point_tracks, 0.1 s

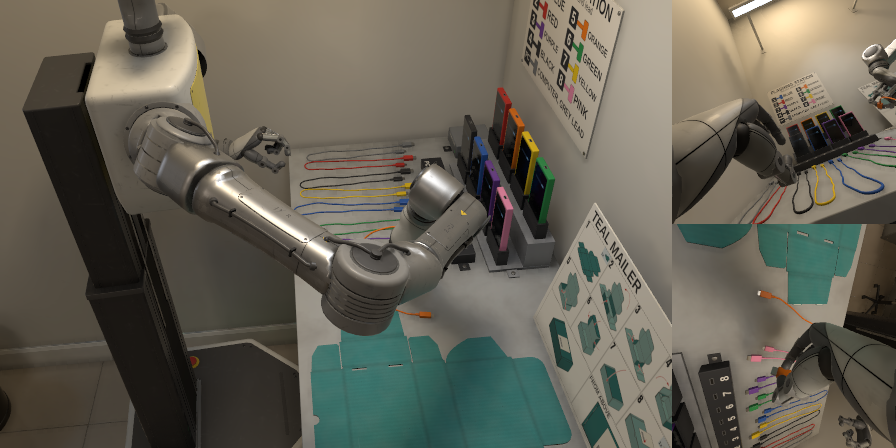R 177 24 1354, 25 -7 97, -56 80 20, 2, tips 18 38 121, 19 64 122, 7 49 68, -11 47 60. L -124 -163 1633, 89 43 13, -43 74 52, 8, tips 17 -33 122, 18 -69 123, 7 -47 80, -11 -44 71. Base. Camera 1025, -4 -76 -65
0: (411.8, 240.0, 1.238)
1: (422.6, 230.4, 1.352)
2: (416.4, 238.9, 1.356)
3: (0.018, 0.038, 0.121)
4: (0.019, 0.064, 0.122)
5: (0.007, 0.049, 0.068)
6: (-0.011, 0.047, 0.060)
10: (242.4, 137.1, 1.617)
11: (283.6, 162.9, 1.640)
12: (288.0, 154.0, 1.625)
13: (0.017, -0.033, 0.122)
14: (0.018, -0.069, 0.123)
15: (0.007, -0.047, 0.080)
16: (-0.011, -0.044, 0.071)
base: (0.000, 0.000, 0.000)

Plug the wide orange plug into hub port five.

0: (405.9, 239.9, 1.261)
1: (421.1, 222.0, 1.368)
2: (414.3, 228.1, 1.375)
3: (0.022, 0.068, 0.105)
4: (0.026, 0.035, 0.102)
6: (-0.011, 0.047, 0.059)
10: (242.3, 137.2, 1.617)
11: (283.5, 162.9, 1.640)
12: (287.9, 154.0, 1.625)
15: (0.007, -0.047, 0.081)
16: (-0.011, -0.043, 0.071)
